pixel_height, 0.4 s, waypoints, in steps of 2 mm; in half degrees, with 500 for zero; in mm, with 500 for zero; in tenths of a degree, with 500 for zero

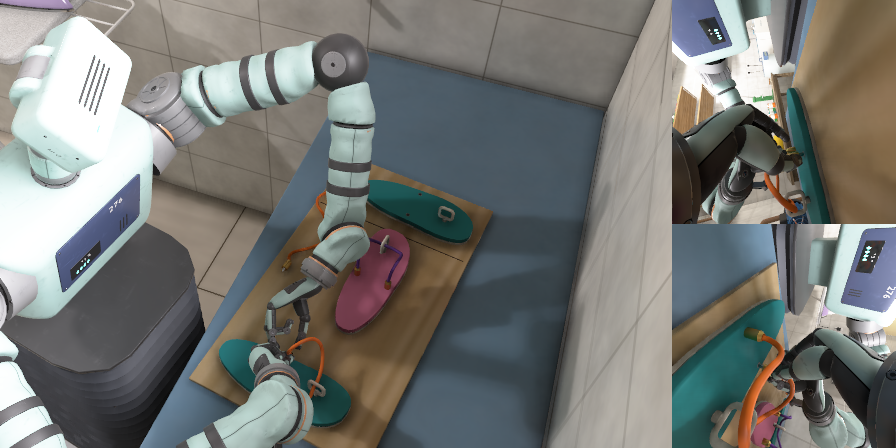R -53 1013 535, 46 70 55, -78 1 63, 0, tips 12 36 105, 14 47 106, 5 37 58. L -55 1025 568, 3 65 -76, 97 16 17, 13, tips 13 -22 104, 13 -58 105, 5 -36 63. Base. Camera 1874, 2 78 63, 100 -3 0

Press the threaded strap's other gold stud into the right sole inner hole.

R285357430t501513496i502490496m500500498 L288352424500501500499t500500500i500500500m500500500 B500500500
